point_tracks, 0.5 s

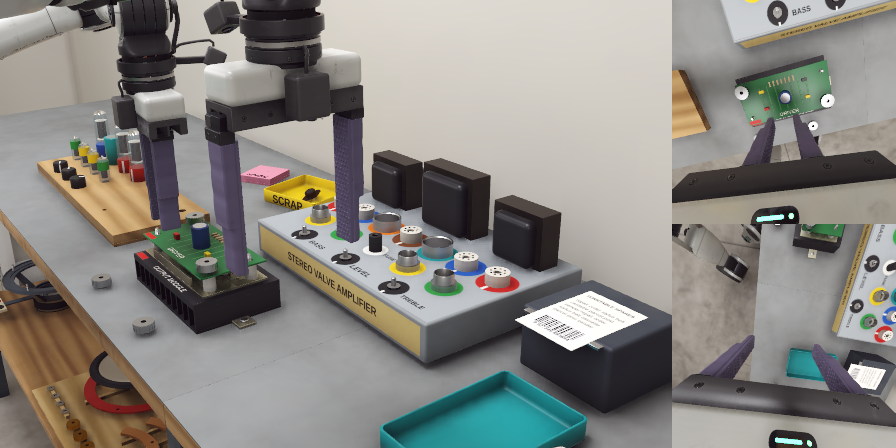R -38 17 706, 3 93 36, 82 -23 52, 108. L -221 -12 1004, 3 93 37, 47 31 -83, 34. Camera 1288, -3 -93 -36
0: (286.2, 111.8, 0.662)
1: (231.1, 259.3, 0.673)
2: (350.6, 225.0, 0.739)
10: (153.1, 123.2, 0.960)
11: (170.3, 220.1, 0.982)
12: (158.3, 207.5, 1.027)

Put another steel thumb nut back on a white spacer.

0: (286.1, 111.2, 0.662)
1: (230.9, 258.8, 0.672)
2: (350.5, 224.4, 0.739)
10: (122.9, 164.7, 0.888)
11: (157.5, 260.7, 0.929)
12: (113.5, 260.3, 0.934)
